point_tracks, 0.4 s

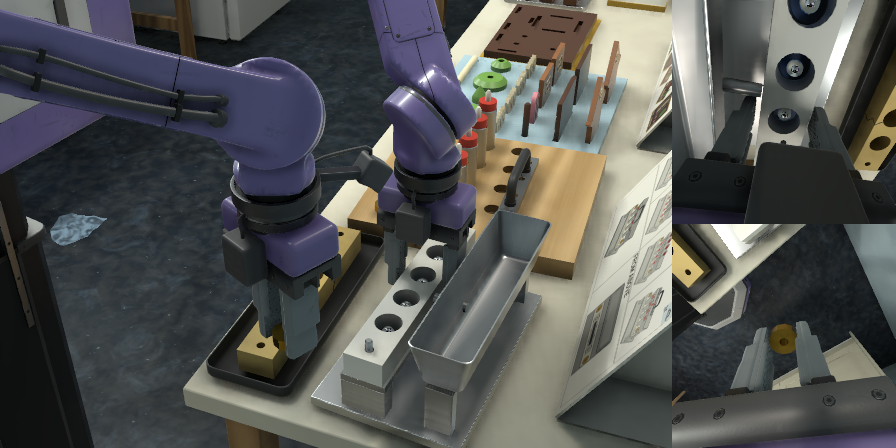R -42 91 799, 3 82 57, 65 42 -64, 26. L 99 61 1040, 3 82 57, -89 -24 40, 56. Base. Camera 724, -3 -82 -57
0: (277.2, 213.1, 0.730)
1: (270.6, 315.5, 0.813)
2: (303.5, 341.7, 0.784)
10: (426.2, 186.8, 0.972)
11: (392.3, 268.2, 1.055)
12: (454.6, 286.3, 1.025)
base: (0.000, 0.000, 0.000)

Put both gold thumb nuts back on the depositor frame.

0: (276.9, 212.6, 0.730)
1: (279.4, 322.3, 0.805)
2: (293.7, 333.6, 0.792)
10: (422.2, 132.4, 0.963)
11: (388.1, 219.2, 1.046)
12: (451.4, 235.3, 1.017)
